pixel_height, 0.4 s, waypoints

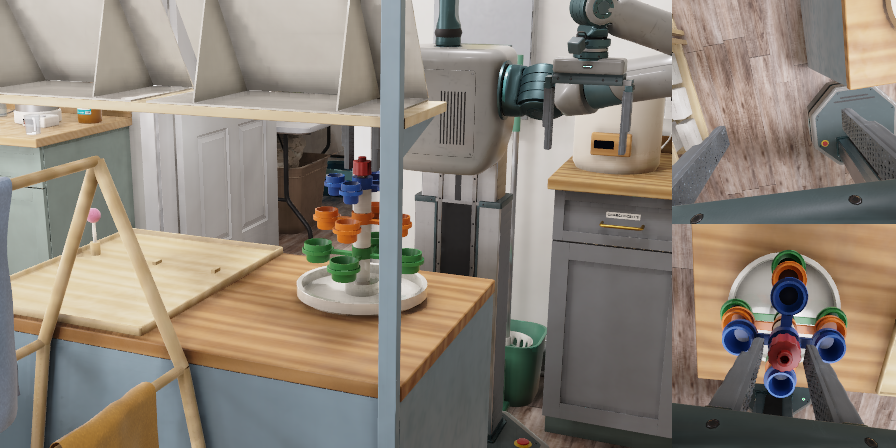R 50 349 1766, 0 100 1, -90 0 44, 46. L 474 315 1763, 0 100 0, -91 0 42, 128. Base. Camera 618, 0 26 97, 100 0 0

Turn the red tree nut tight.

R362163269500387500500 L583145303500500500500 B500500500
